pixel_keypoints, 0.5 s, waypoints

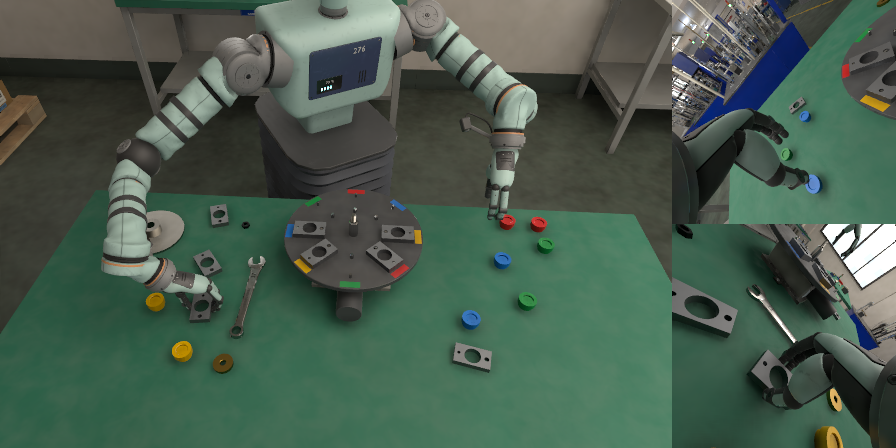R -278 168 983, 1 71 70, 100 -5 4, 35, tips 13 15 104, 18 62 105, 3 62 105. L 314 -40 960, 1 71 70, 8 -70 71, 51, tips 13 -7 105, 18 -71 105, 3 -71 105. Base. Camera 822, -1 -71 -70

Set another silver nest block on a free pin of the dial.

R372517486374580485393576488t502521495i499486497m500492498 L667398500650451502655489498t500500500i500500500m500500500 B500500500
